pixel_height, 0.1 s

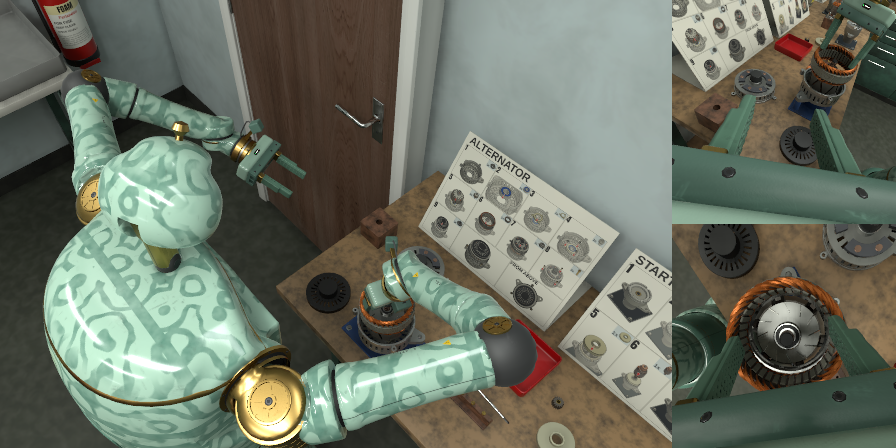R 78 1097 630, -11 94 32, 93 -1 36, 82. L -127 1012 890, 83 37 -43, -46 1 -89, 54. Base. Camera 1283, -2 80 60, 100 3 0

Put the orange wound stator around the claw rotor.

R386301174500500500528 L293182272
